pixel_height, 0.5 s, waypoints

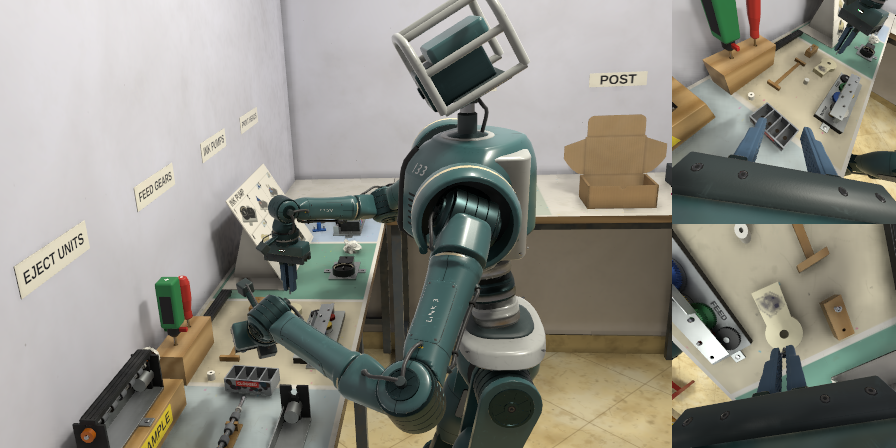R -161 704 1592, 0 100 1, -91 -1 41, 8. L -194 645 1189, -24 63 74, 95 -1 32, 49. Base. Camera 780, -2 32 95, 100 6 0

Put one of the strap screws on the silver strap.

R325289080500471499492 L257342135 B500500500
